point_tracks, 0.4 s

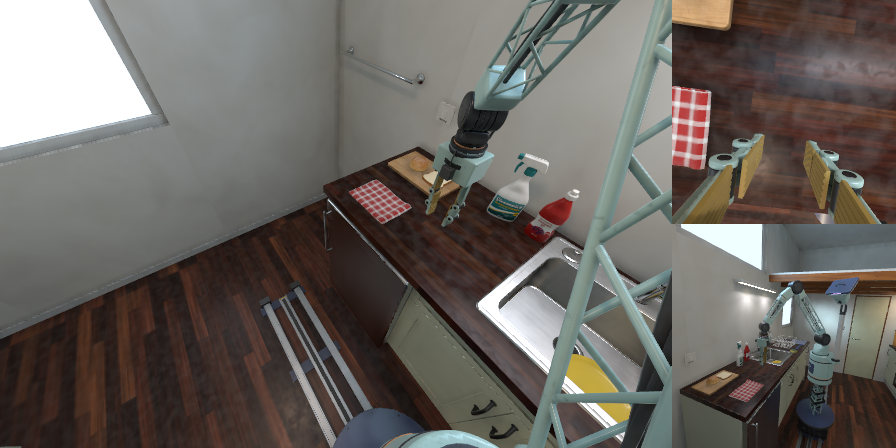R 349 -36 830, 1 67 74, 55 61 -57, 56. Base. Head 19 48. Camera 907, 0 -66 -75
0: (450.4, 184.0, 0.741)
1: (429.9, 205.7, 0.852)
2: (447.7, 219.1, 0.808)
base: (0.000, 0.000, 0.000)
head: (0.329, 0.844)

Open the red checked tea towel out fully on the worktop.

0: (421.7, 177.3, 0.812)
1: (405.7, 197.7, 0.922)
2: (420.8, 209.9, 0.880)
